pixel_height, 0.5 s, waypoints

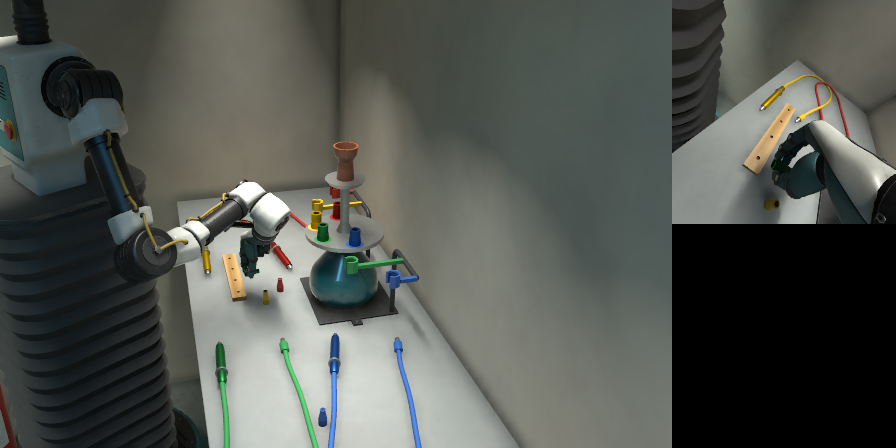R -207 842 1442, -9 99 -5, -35 1 94, 12, tips 15 33 124, 23 59 125, 7 60 125, -10 43 56, -22 42 51. Base. Camera 922, 0 44 90, 100 -1 0

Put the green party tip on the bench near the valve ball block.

R232298052499472505488t502513496i498490496m499494498r500500500l500500500 B500500500
